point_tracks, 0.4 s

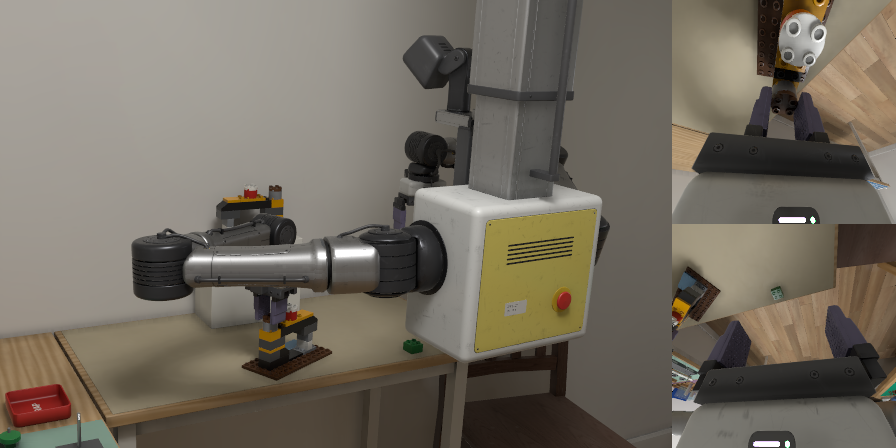R 190 0 1934, -5 97 24, 92 -5 39, 94. L -135 186 1748, -5 97 24, 81 18 -55, 30. Base. Camera 734, 5 -97 -24
0: (423.1, 171.2, 1.904)
1: (396.6, 224.4, 1.911)
2: (440.6, 222.0, 1.956)
10: (270.8, 257.5, 1.719)
11: (278.7, 316.5, 1.734)
12: (259.8, 310.7, 1.762)
base: (0.000, 0.000, 0.000)

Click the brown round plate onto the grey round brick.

0: (423.2, 171.2, 1.904)
1: (396.7, 224.3, 1.911)
2: (440.7, 221.9, 1.956)
10: (270.8, 258.0, 1.719)
11: (281.2, 317.7, 1.731)
12: (257.4, 310.5, 1.766)
